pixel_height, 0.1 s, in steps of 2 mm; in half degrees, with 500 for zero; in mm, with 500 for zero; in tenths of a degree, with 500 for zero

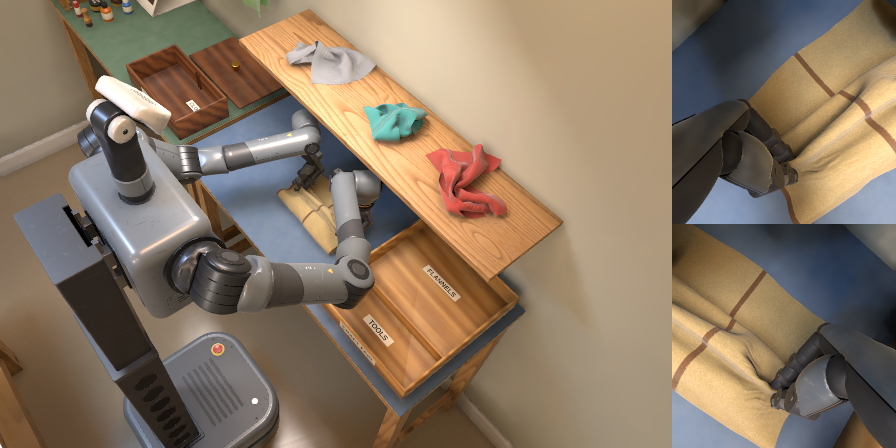R 85 1387 935, -54 77 -36, 58 64 51, 0, tips 15 37 124, 24 50 125, 6 51 126, -13 48 121. L -37 1390 1093, -46 77 -43, -64 -63 -44, 0, tips 16 -37 124, 24 -50 125, 6 -49 126, -13 -48 121. Base. Camera 2259, 4 82 57, 100 -5 0

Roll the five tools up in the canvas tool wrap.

R340230436t504521492i499491496m500496496r500505500 L300186435499500501500t503481492i499509496m500503497r500495501 B500500500
